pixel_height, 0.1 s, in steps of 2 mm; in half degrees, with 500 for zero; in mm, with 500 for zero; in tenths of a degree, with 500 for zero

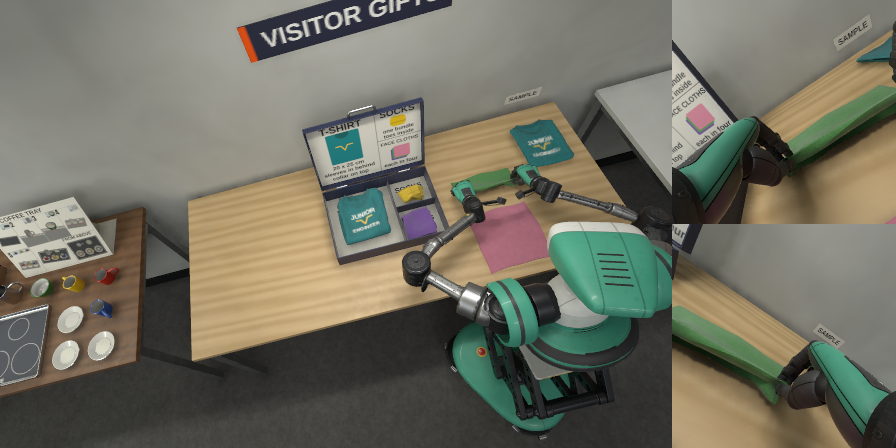R 519 1432 910, -16 93 33, -18 -36 91, 0, tips 14 41 124, 17 56 126, 4 55 124, -12 49 122, -27 52 110. L 313 1428 862, 3 93 37, 19 36 -91, 1, tips 18 -38 124, 21 -55 126, 3 -53 125, -12 -47 122, -28 -49 109. Base. Camera 2270, -14 87 47, 99 16 0

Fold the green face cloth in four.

R513180418501500500500t505529485i503480492m501494498r500500500l500500500 L464193420501500501499t501469485i499520491m501507497r500500500l500500500 B500500500
